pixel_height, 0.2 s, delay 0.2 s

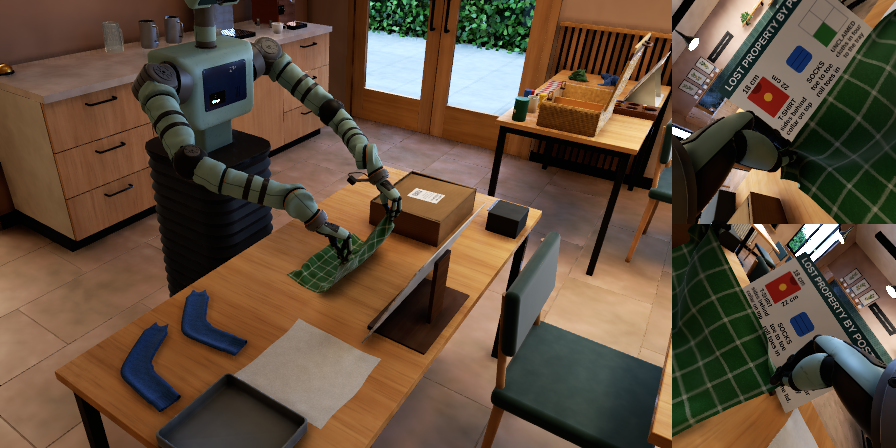R 34 811 1221, 13 99 -8, 98 -14 -15, 0, tips 11 44 102, 17 34 102, 2 46 109. L 192 811 1451, 13 99 -8, -71 15 69, 0, tips 13 -37 104, 18 -42 105, 4 -36 104. Base. Camera 968, 1 50 87, 100 -2 0

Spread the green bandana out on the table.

R348265137496501495500t507528482i497483489m503480488 L397224137496500494500t505468480i496525486m502510494 B500500500
